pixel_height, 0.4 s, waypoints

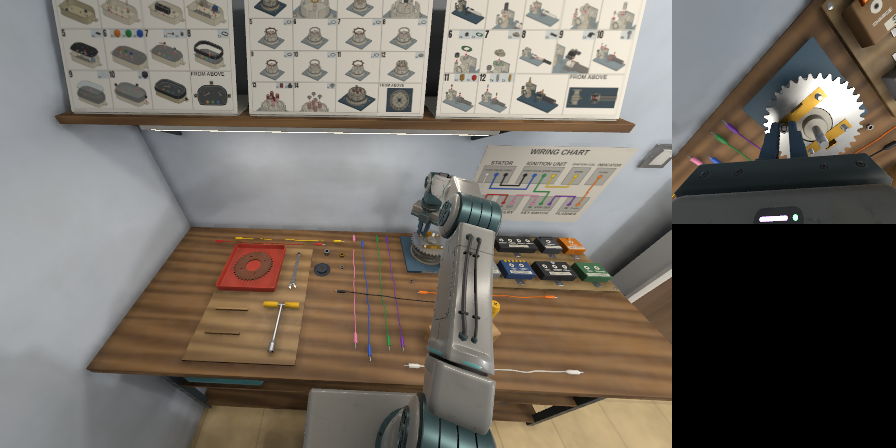R 344 656 703, 0 100 0, 75 0 -66, 12. Base. Head 2 41. Camera 761, 0 66 75, 100 0 0

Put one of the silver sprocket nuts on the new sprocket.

R421231102500556500488 B500500500
